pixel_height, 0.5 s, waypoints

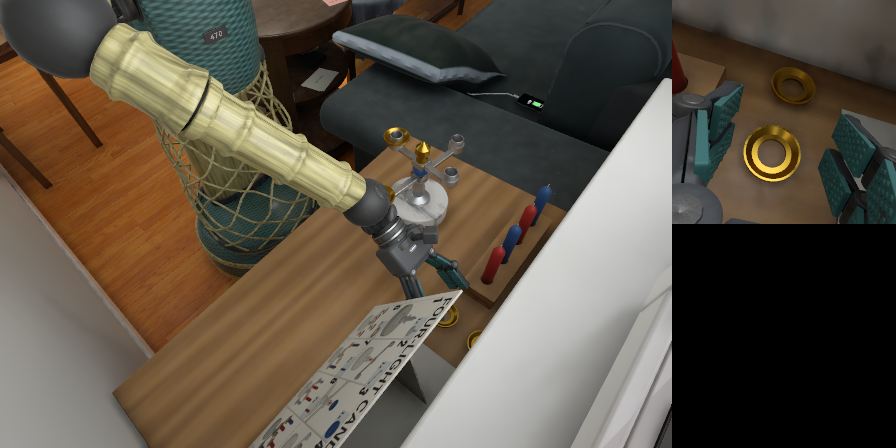R 139 685 331, 59 61 -52, -67 0 -75, 71. Base. Camera 752, -7 80 60, 100 9 0

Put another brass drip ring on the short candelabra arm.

R446308033499499501500 B500500500
